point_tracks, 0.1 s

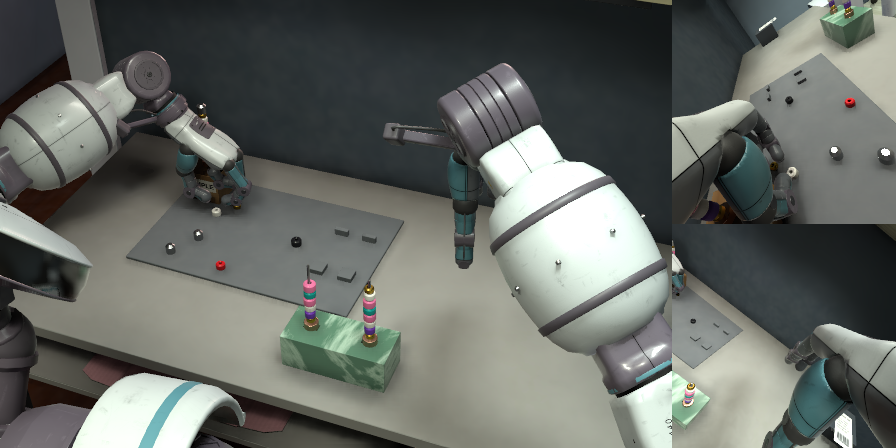R 171 -7 1249, 3 79 61, 26 -60 76, 119, tips 21 -14 152, 30 130 154, 6 130 155. L -206 -38 1758, 5 80 60, -96 -12 23, 8, tips 24 -38 133, 26 -78 135, 8 -54 93. Base. Camera 1071, -3 -79 -61
0: (478.9, 135.4, 1.176)
1: (463.7, 251.8, 1.197)
2: (481.6, 185.1, 1.302)
3: (0.021, -0.014, 0.152)
4: (0.030, 0.130, 0.154)
5: (0.006, 0.130, 0.155)
10: (208.2, 142.9, 1.685)
11: (209.2, 200.1, 1.761)
12: (224.1, 201.9, 1.755)
13: (0.024, -0.038, 0.133)
14: (0.026, -0.078, 0.135)
15: (0.008, -0.054, 0.093)
base: (0.000, 0.000, 0.000)

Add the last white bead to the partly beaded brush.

0: (478.8, 135.2, 1.176)
1: (463.6, 251.6, 1.197)
2: (481.5, 184.9, 1.303)
10: (207.9, 145.6, 1.686)
11: (208.9, 202.5, 1.762)
12: (223.8, 204.4, 1.756)
14: (0.026, -0.078, 0.136)
15: (0.008, -0.054, 0.092)
